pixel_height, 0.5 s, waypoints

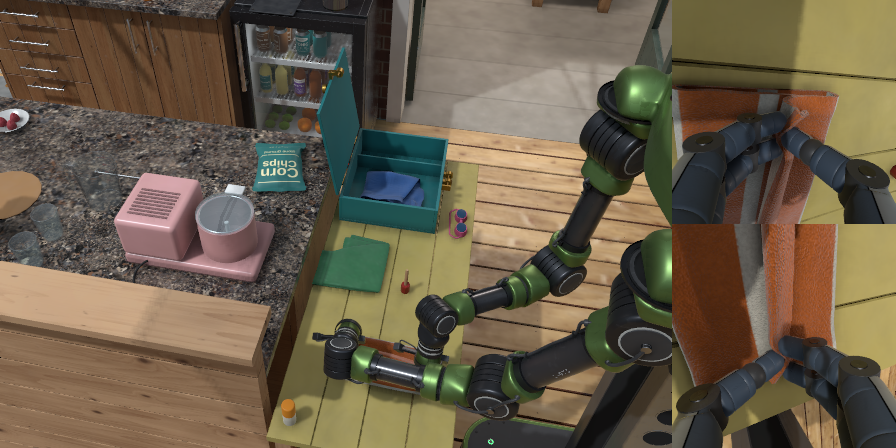R 218 1433 900, 7 93 37, 22 -37 90, 0, tips 0 -9 145, 12 4 146, -12 5 147. L 28 1433 952, 7 93 36, 15 -37 92, 0, tips 0 6 144, 12 -7 146, -12 -7 145. Base. Camera 1472, 0 72 70, 100 1 0

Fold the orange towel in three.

R425369038498500500500t500528483i500479489m500478488 L348351038501500500500t500475485i500521489m500519490 B500500500
